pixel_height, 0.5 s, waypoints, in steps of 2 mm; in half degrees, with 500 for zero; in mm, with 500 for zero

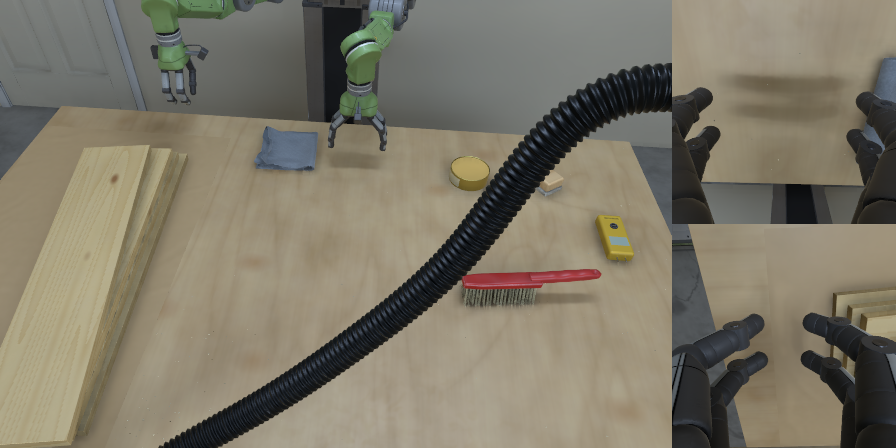R -404 768 1216, 1 100 0, -11 0 -99, 31, tips 19 -23 147, 18 23 146, -18 23 147, -18 -23 147. L 55 843 1116, 0 100 0, -100 0 9, 117, tips 18 67 147, 18 -66 146, -18 -66 146, -18 67 147. Camera 1784, 0 72 69, 100 0 0

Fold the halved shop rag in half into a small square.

R182094508t500501500i500500500m500499500r500501500 L433146474500501499499t500499500i500499500m500499500r500500500
